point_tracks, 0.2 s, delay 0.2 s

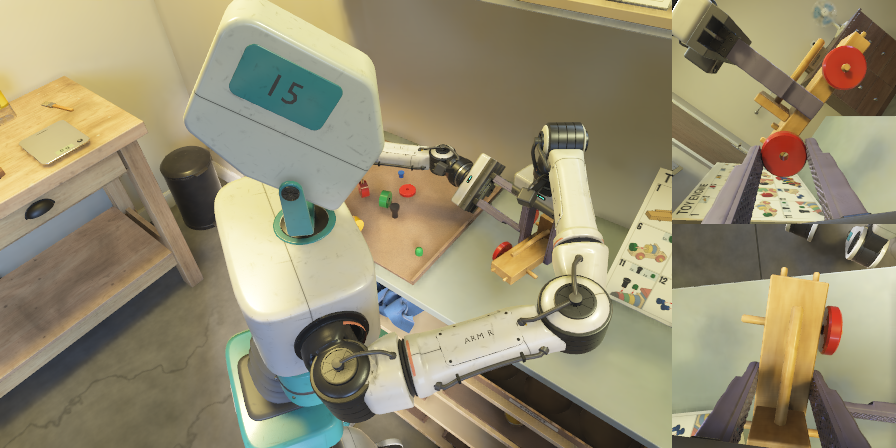R 398 48 998, 12 70 70, -55 -54 63, 52. L 403 -16 1065, 56 54 -63, -50 82 27, 46. Base. Camera 987, -12 -70 -70
0: (546.5, 202.9, 0.914)
1: (550.8, 257.6, 0.976)
2: (521.8, 236.9, 1.021)
10: (483.6, 187.4, 1.140)
11: (516.4, 228.5, 1.074)
12: (535.2, 202.5, 1.056)
base: (0.000, 0.000, 0.000)

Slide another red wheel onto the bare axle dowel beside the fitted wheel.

0: (546.5, 202.6, 0.913)
1: (548.7, 255.9, 0.978)
2: (523.7, 238.1, 1.017)
10: (486.5, 189.1, 1.134)
11: (521.0, 228.7, 1.066)
12: (537.3, 206.5, 1.051)
